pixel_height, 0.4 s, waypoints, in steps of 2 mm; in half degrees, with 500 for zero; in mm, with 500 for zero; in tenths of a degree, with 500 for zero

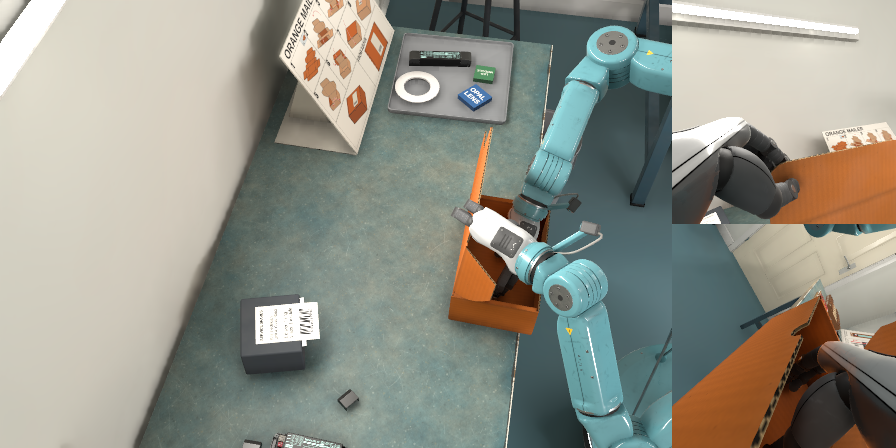R 253 1297 826, -35 94 5, -24 -4 -97, 78, tips 11 -1 124, 19 92 126, 4 92 125. L 180 1027 767, -17 62 77, 85 49 -21, 0, tips 17 -44 121, 21 -58 123, 4 -59 123. Base. Camera 2114, -4 80 59, 100 5 0

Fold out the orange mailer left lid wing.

R496274401501500499485t504507501i502497500m500499500 L477217538513501553500t501481492i499519492m500507498 B500500500
